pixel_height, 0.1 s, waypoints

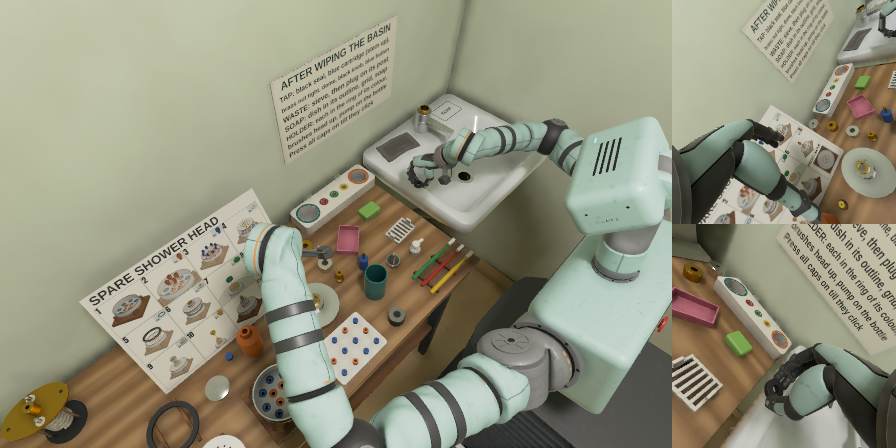R 203 834 767, 0 100 0, -75 0 66, 17, tips 13 24 104, 20 54 105, 6 52 105. L -132 654 406, 0 100 0, 40 0 -92, 81, tips 13 10 103, 18 -89 104, 3 -90 105. Base. Camera 968, -3 80 60, 100 4 0

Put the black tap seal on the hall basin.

R421145165501501500486t501510498i499494498m500495498 L278260314500500499500 B500500500
